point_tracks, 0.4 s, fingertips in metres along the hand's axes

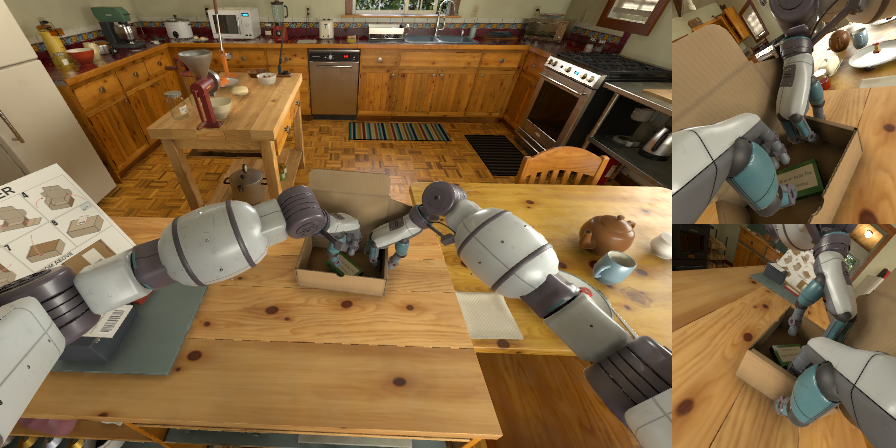R 139 116 807, 0 76 65, -99 -7 8, 3, tips 21 47 152, 29 71 154, 5 71 151. L 21 84 776, 2 74 68, -61 55 -58, 35, tips 22 -30 152, 30 -84 154, 6 -86 154. Base. Head 9 41. Camera 646, 0 -75 -66
0: (389.1, 232.6, 0.728)
1: (387.9, 263.8, 0.806)
2: (379.6, 263.1, 0.807)
3 thumb: (0.021, 0.047, 0.152)
4 index: (0.029, 0.071, 0.154)
5 middle: (0.005, 0.071, 0.151)
10: (342.2, 221.4, 0.695)
11: (336.5, 259.8, 0.760)
12: (348.2, 247.7, 0.792)
13 thumb: (0.022, -0.030, 0.152)
14 index: (0.030, -0.084, 0.154)
15 middle: (0.006, -0.086, 0.154)
base: (0.000, 0.000, 0.000)
head: (0.151, 0.720)

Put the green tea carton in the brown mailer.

0: (389.3, 232.6, 0.727)
1: (387.4, 263.8, 0.804)
2: (380.3, 263.2, 0.806)
3 thumb: (0.023, 0.068, 0.145)
4 index: (0.029, 0.055, 0.147)
5 middle: (0.006, 0.060, 0.145)
10: (332.7, 197.0, 0.641)
11: (321.5, 245.0, 0.695)
12: (345.3, 224.9, 0.748)
13 thumb: (0.022, -0.011, 0.153)
14 index: (0.030, -0.105, 0.155)
15 middle: (0.006, -0.105, 0.155)
